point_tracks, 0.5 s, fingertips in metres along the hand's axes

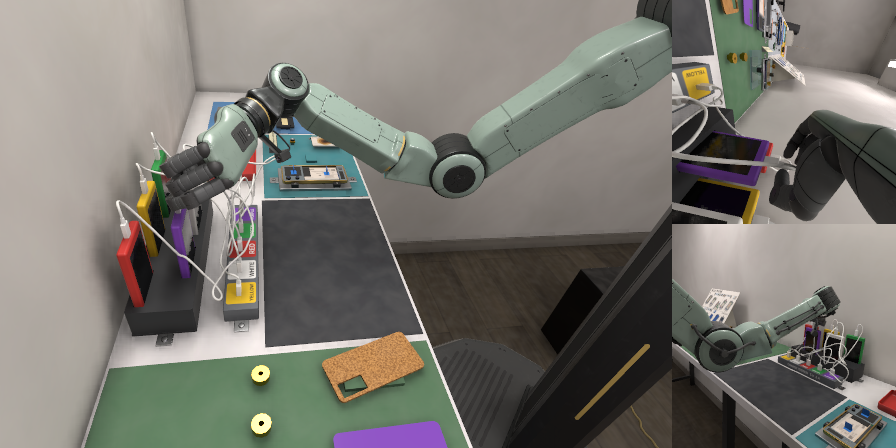R -250 -42 575, -87 49 1, 26 48 -84, 10, tips 22 35 129, 23 77 131, 8 53 89, -13 48 80. Base. Camera 532, 9 -79 -61
0: (236.3, 154.8, 0.573)
1: (166.5, 190.2, 0.587)
2: (164.3, 198.8, 0.562)
3 thumb: (0.022, 0.035, 0.129)
4 index: (0.023, 0.077, 0.131)
5 middle: (0.008, 0.053, 0.089)
6 ring: (-0.013, 0.048, 0.080)
base: (0.000, 0.000, 0.000)

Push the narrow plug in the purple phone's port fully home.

0: (238.7, 139.8, 0.559)
1: (167.0, 176.7, 0.572)
2: (164.9, 184.6, 0.548)
3 thumb: (0.022, 0.036, 0.129)
4 index: (0.023, 0.076, 0.131)
5 middle: (0.008, 0.053, 0.090)
6 ring: (-0.013, 0.048, 0.079)
